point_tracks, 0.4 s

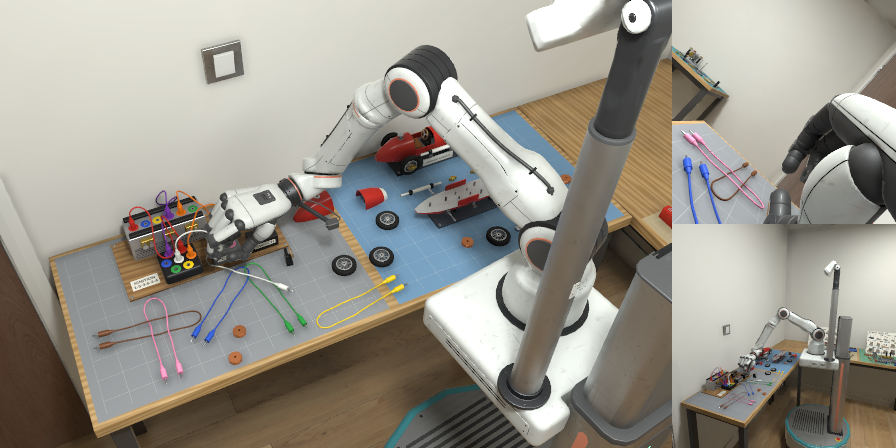R -247 76 1542, -60 74 31, -56 -11 -82, 10, tips 25 44 154, 25 89 156, 9 62 105, -14 57 93, -30 55 84. Base. Camera 1269, -1 -69 -73
0: (251.3, 217.1, 1.504)
1: (224.3, 259.0, 1.554)
2: (214.8, 258.1, 1.530)
3: (0.025, 0.044, 0.154)
4: (0.025, 0.089, 0.156)
5: (0.009, 0.062, 0.105)
6: (-0.014, 0.057, 0.093)
7: (-0.030, 0.055, 0.084)
base: (0.000, 0.000, 0.000)

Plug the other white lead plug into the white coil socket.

0: (242.0, 210.3, 1.505)
1: (237.0, 260.0, 1.560)
2: (227.9, 263.2, 1.535)
3: (0.025, 0.044, 0.155)
7: (-0.030, 0.056, 0.083)
